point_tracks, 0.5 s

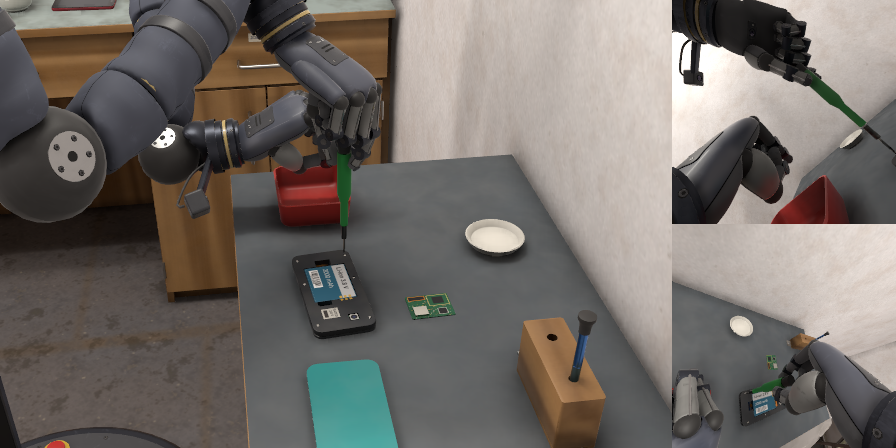R 8 -73 950, -1 89 45, 90 21 -39, 2, tips 16 35 124, 16 59 125, 6 45 63, -10 43 56, -22 42 50. L 19 -87 1079, 85 30 43, -50 68 53, 0, tips 21 -44 80, 18 -48 125, 6 -43 74, -10 -40 67, -22 -39 60. Base. Camera 1489, -1 -83 -56
0: (344.2, 46.5, 0.895)
1: (333.4, 153.6, 0.954)
2: (352.1, 157.3, 0.946)
3: (0.016, 0.035, 0.124)
4: (0.016, 0.059, 0.125)
5: (0.006, 0.045, 0.063)
6: (-0.010, 0.043, 0.056)
7: (-0.022, 0.042, 0.050)
10: (263.8, 117.7, 1.028)
11: (346.5, 157.8, 1.084)
12: (354.8, 146.0, 1.073)
13: (0.021, -0.044, 0.080)
14: (0.018, -0.048, 0.125)
15: (0.006, -0.043, 0.074)
16: (-0.010, -0.040, 0.067)
17: (-0.022, -0.039, 0.060)
base: (0.000, 0.000, 0.000)

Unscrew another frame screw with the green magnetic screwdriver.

0: (344.6, 45.6, 0.894)
1: (334.8, 153.1, 0.953)
2: (351.5, 156.4, 0.945)
3: (0.018, 0.053, 0.117)
4: (0.019, 0.041, 0.118)
6: (-0.011, 0.042, 0.056)
10: (263.9, 117.9, 1.028)
11: (346.6, 157.9, 1.084)
12: (354.9, 146.1, 1.073)
14: (0.017, -0.048, 0.124)
15: (0.006, -0.043, 0.075)
